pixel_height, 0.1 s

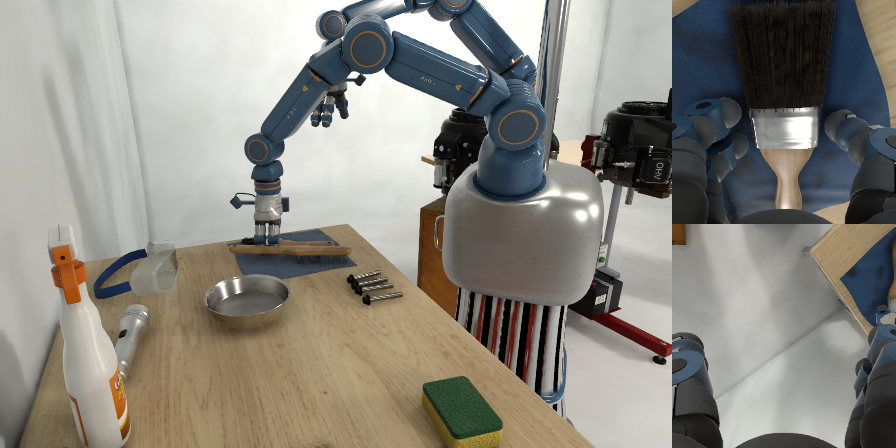R -11 176 1288, 0 100 0, -43 0 -90, 115, tips 0 -72 116, 15 70 117, -15 70 117. L -160 427 1050, 0 100 0, 5 0 100, 59, tips 0 42 115, 15 -40 117, -15 -40 117. Camera 450, -1 35 94, 100 2 0

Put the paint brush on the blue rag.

R332114275 L270230043500500500501t500500500i500500500m500499500
